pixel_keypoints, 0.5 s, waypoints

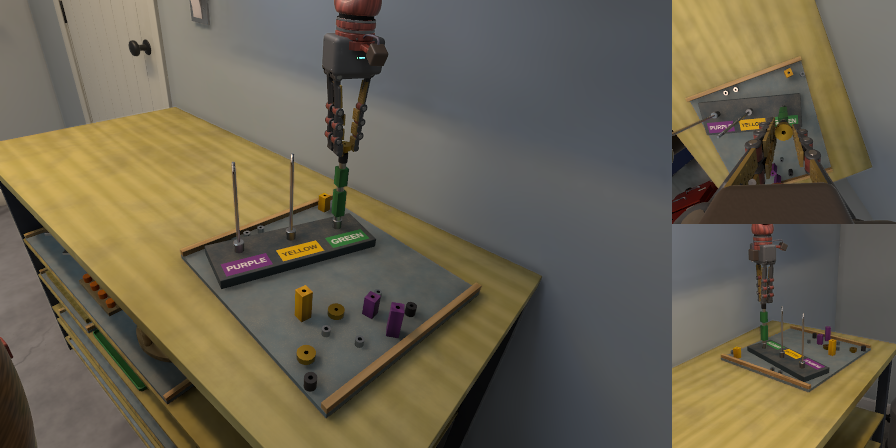R 17 -154 742, -7 84 55, 90 -18 41, 26. Base. Camera 496, 8 -83 -54

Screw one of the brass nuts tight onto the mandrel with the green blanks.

R514274500500370526517379474 B500500500
